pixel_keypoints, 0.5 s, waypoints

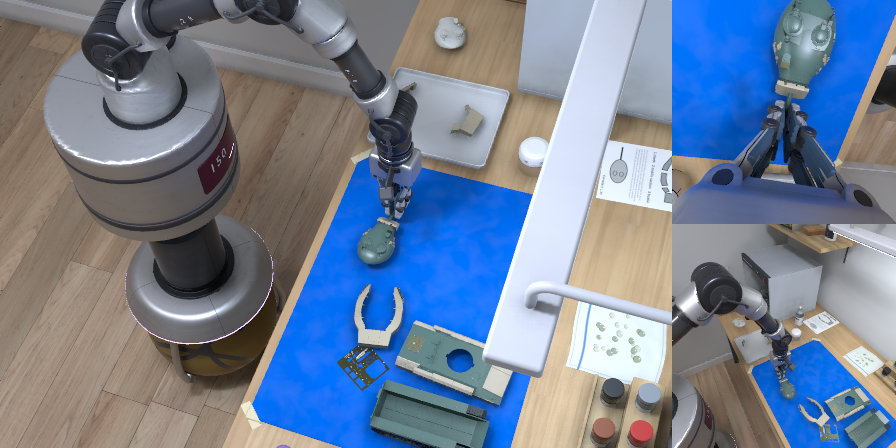R 119 -42 1965, 8 56 83, -89 -34 31, 6. Camera 1657, -8 -55 -83

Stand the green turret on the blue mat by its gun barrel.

R558399490564459491555454490
